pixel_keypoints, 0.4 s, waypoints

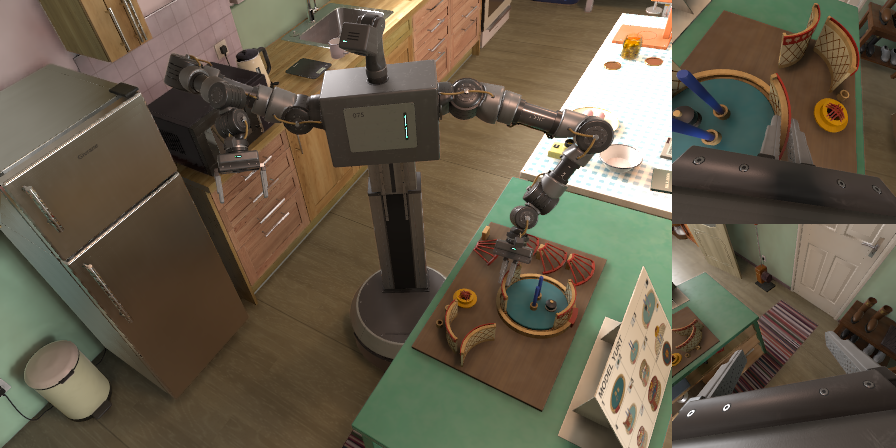R -256 -78 1420, 17 98 -10, -96 14 -23, 110. L 535 179 1621, -25 96 11, -85 -27 46, 11. Base. Camera 1437, -15 -70 -70

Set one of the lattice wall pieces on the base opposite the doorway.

R401395500 L677529500659579503674586498 B500500500
